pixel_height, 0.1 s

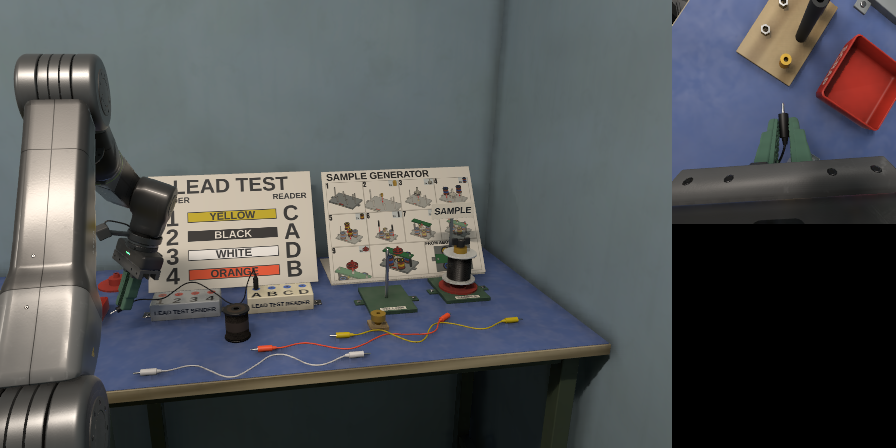R -437 461 989, -34 93 -14, -71 -16 68, 11. Base. Camera 535, 0 29 96, 100 0 0

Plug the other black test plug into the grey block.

R133296079523486493489 B500500500
